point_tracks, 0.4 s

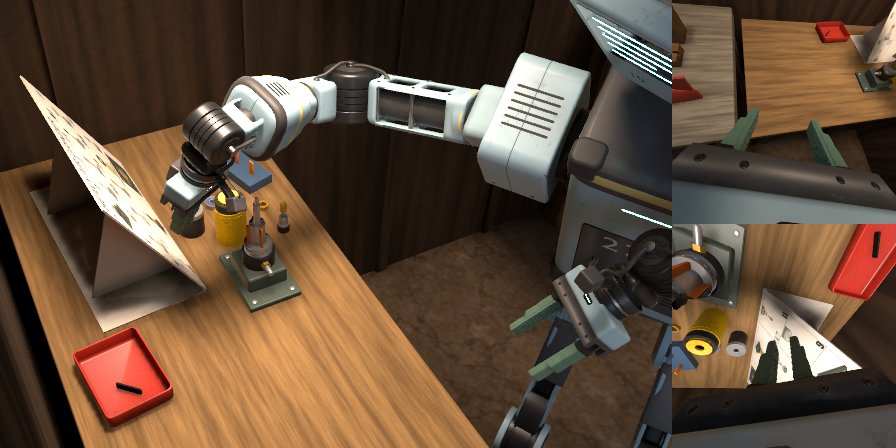R -254 -4 1320, -36 62 70, -47 52 -71, 18. L 264 169 1085, -73 57 37, -16 -67 72, 68. Base. Camera 1078, 4 -73 -68
0: (198.6, 172.2, 1.237)
1: (188.1, 214.7, 1.333)
2: (174.3, 226.7, 1.307)
10: (604.5, 300.0, 1.040)
11: (518.3, 322.9, 1.116)
12: (540.3, 373.7, 1.053)
base: (0.000, 0.000, 0.000)

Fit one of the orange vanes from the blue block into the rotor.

0: (220.0, 134.8, 1.326)
1: (216.5, 180.1, 1.423)
2: (202.4, 190.0, 1.398)
10: (604.6, 299.9, 1.040)
11: (518.4, 322.9, 1.116)
12: (540.4, 373.8, 1.053)
